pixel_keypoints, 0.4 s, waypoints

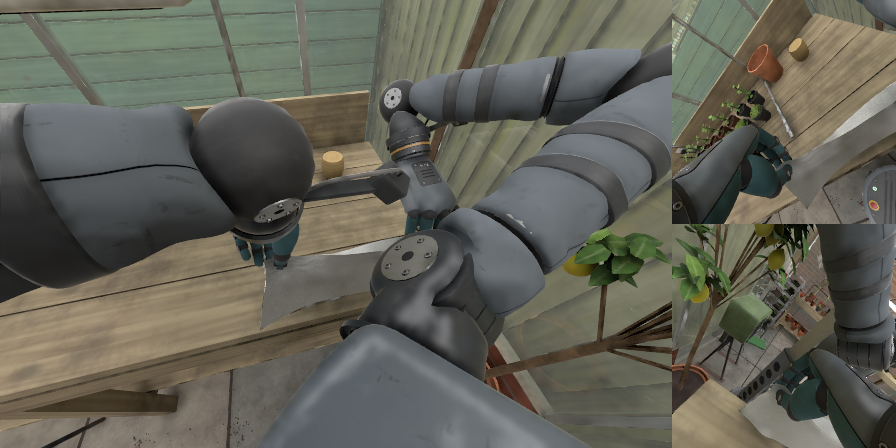R 154 25 388, 6 78 62, 28 58 -76, 0, tips 15 45 122, 20 58 125, 4 57 124, -12 54 122, -28 56 109. L -82 55 322, -12 79 61, 29 61 -73, 0, tips 17 -46 121, 21 -59 125, 4 -57 123, -12 -55 122, -28 -57 109. Camera 467, 0 -64 -77

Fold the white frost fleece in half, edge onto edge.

R595432561579516549585527551t502512495i500490497m500498499r500500500l500500500 L442453619446557603445543598t500491496i499508497m500500500l500500500
